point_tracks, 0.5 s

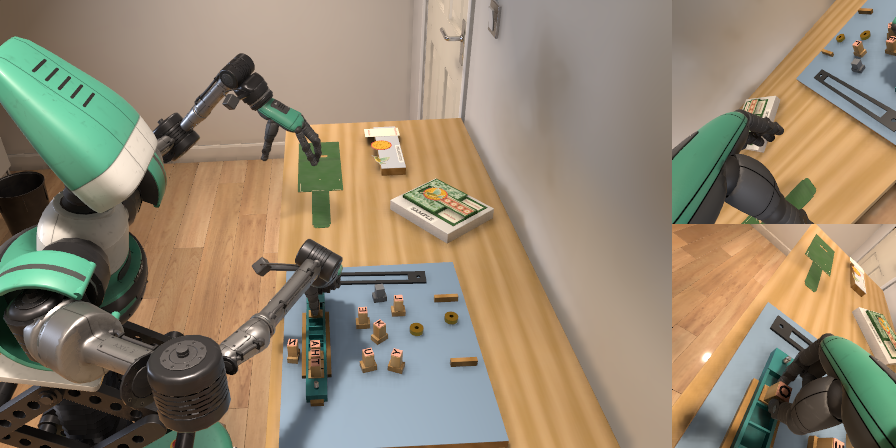R -42 162 1246, 2 82 57, -2 -57 82, 4, tips 15 35 124, 16 63 125, 6 45 63, -10 43 56, -22 42 51. L -106 -150 1408, 4 82 57, -98 -9 20, 96, tips 15 12 123, 21 -106 124, 4 -106 125, -13 -107 122, -28 -104 102. Base. Camera 899, -3 -82 -56
0: (311.6, 256.5, 1.178)
1: (313.9, 307.8, 1.236)
2: (314.0, 299.6, 1.256)
3: (0.015, 0.035, 0.124)
4: (0.016, 0.063, 0.125)
5: (0.006, 0.045, 0.063)
6: (-0.010, 0.043, 0.056)
7: (-0.022, 0.042, 0.051)
10: (284.0, 108.0, 1.340)
11: (264.0, 155.3, 1.419)
12: (313.2, 158.9, 1.396)
13: (0.015, 0.012, 0.123)
14: (0.021, -0.106, 0.124)
15: (0.004, -0.106, 0.125)
16: (-0.013, -0.107, 0.122)
17: (-0.028, -0.104, 0.102)
base: (0.000, 0.000, 0.000)

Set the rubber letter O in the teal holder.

0: (311.8, 256.6, 1.178)
1: (314.0, 308.8, 1.235)
2: (314.2, 298.9, 1.259)
3: (0.015, 0.032, 0.125)
4: (0.016, 0.067, 0.125)
5: (0.006, 0.044, 0.063)
6: (-0.010, 0.042, 0.056)
